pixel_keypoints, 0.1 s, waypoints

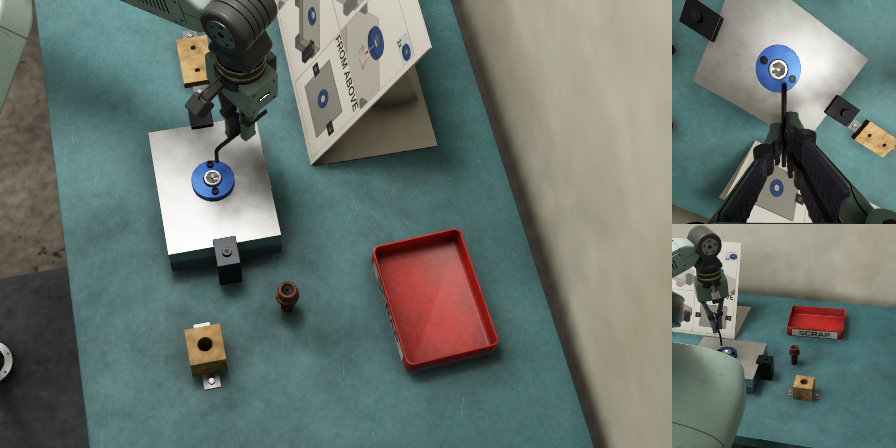R -126 -134 1529, -5 45 89, -69 -66 29, 4. Base. Camera 1443, 4 -44 -90

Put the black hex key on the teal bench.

R420287497427367498418354497 B500500499
